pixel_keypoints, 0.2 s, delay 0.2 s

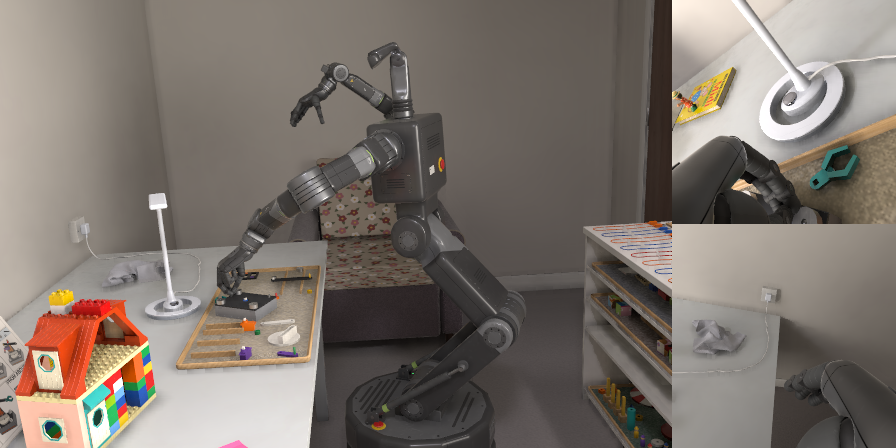R -108 -384 2458, -5 99 -16, -95 0 30, 96, tips 15 -12 123, 21 106 124, 4 106 125, -13 107 122, -28 104 102. L -304 197 1936, 7 97 24, 97 -12 22, 0, tips 12 -48 119, 22 -51 123, 7 -55 125, -10 -43 56, -22 -42 51. Base. Camera 696, -7 -97 -24

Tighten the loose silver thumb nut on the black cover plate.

R473301500 L394541500402598500393598501t503507505i501494502m499504501r500503510l501503509 B500500500
